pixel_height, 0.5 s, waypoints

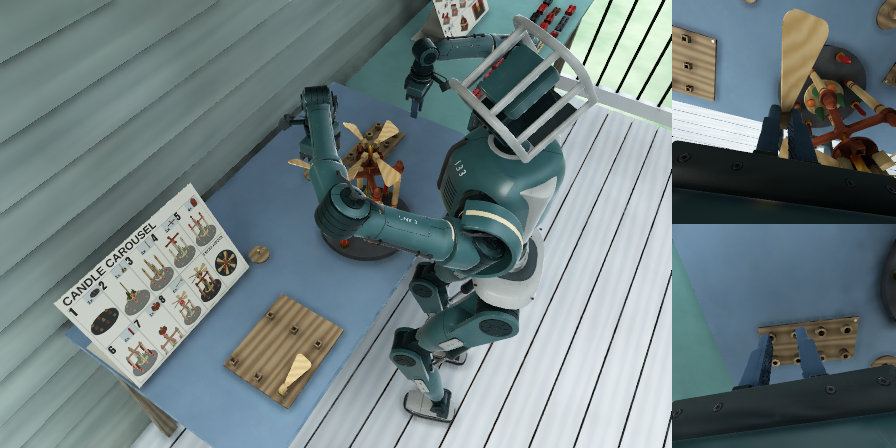R 252 1066 1303, 0 100 0, -45 0 -89, 28. L -33 937 917, 4 100 -3, 50 1 87, 11. Base. Camera 1249, 0 78 62, 100 0 0

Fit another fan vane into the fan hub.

R415110182499500501500 L354139339501451499489 B500500500
